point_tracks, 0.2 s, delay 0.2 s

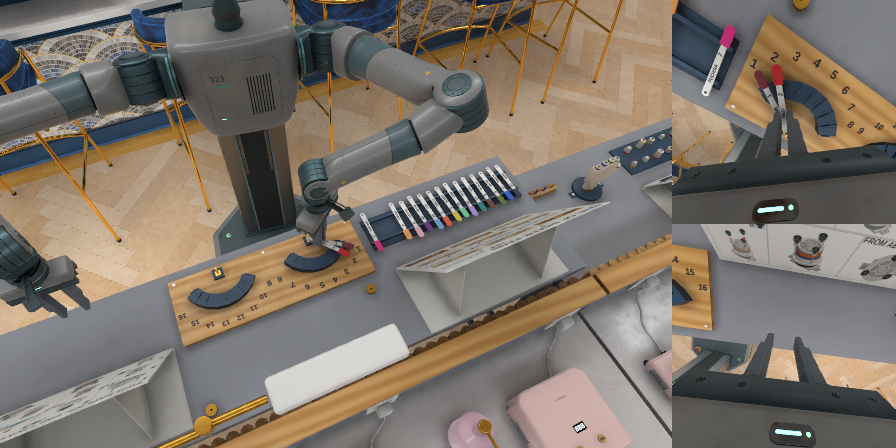R -589 187 1006, -1 54 84, -92 34 -22, 38. L -44 41 1184, 0 53 85, -45 76 -48, 10. Base. Camera 1067, 1 -53 -85
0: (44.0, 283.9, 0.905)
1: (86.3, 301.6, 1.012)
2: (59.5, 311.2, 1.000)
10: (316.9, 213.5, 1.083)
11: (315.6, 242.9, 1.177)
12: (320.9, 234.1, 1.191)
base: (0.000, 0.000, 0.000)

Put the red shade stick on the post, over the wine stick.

0: (44.1, 283.8, 0.905)
1: (86.3, 301.5, 1.012)
2: (59.5, 311.2, 1.000)
10: (317.1, 215.9, 1.091)
11: (314.5, 247.0, 1.182)
12: (322.4, 233.9, 1.204)
base: (0.000, 0.000, -0.001)
